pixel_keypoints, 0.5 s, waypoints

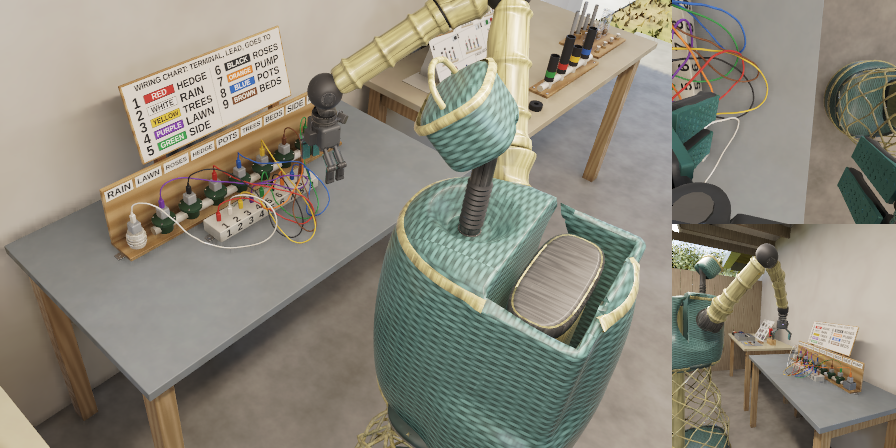R -36 -147 1810, -4 76 65, 52 58 -63, 112. Base. Camera 1355, 5 -76 -65

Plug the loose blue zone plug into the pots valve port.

done
